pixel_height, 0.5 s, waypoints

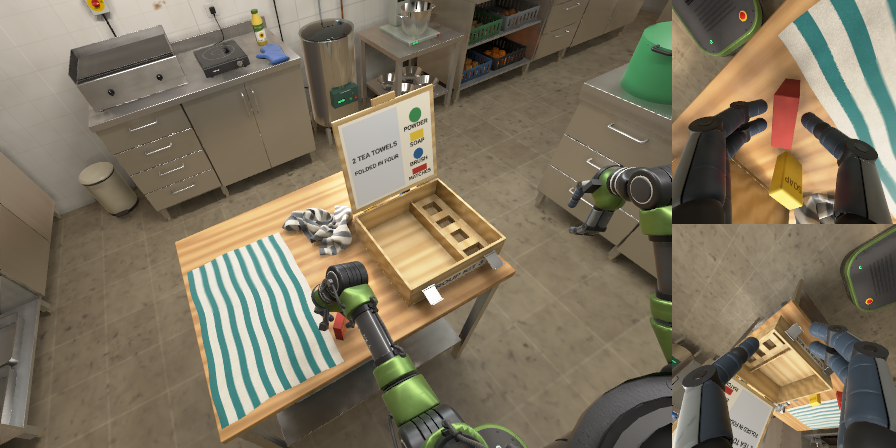R 512 649 519, -7 98 20, -16 18 -97, 55, tips 0 -37 146, 12 36 147, -12 36 147. L -82 870 384, 13 99 -4, -95 14 26, 37, tips 0 28 146, 12 -26 146, -12 -26 146. Base. Camera 952, -8 76 64, 99 11 0

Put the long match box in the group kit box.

R576215303500500500501t500500500i500501500m500501500 L339318081500500500489t500493500i500505500m500505500
